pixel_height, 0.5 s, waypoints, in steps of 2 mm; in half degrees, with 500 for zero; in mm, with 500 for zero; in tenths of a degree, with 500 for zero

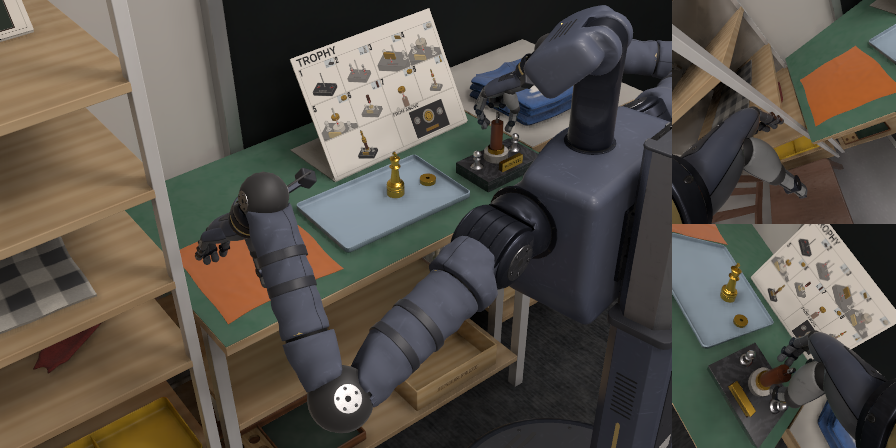R 304 1018 1748, -1 100 1, -88 -1 47, 37, tips 15 20 124, 24 73 125, 7 72 125, -10 41 64, -22 40 56. L -213 909 1139, 0 100 0, 71 0 -70, 96, tips 15 12 123, 21 -106 124, 4 -106 125, -13 -107 122, -28 -104 102. Base. Camera 1918, -4 59 81, 100 6 0

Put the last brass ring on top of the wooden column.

R468128452499500500501t500500500i499500500m500500500r500500501l500500503 L241265505 B500500500
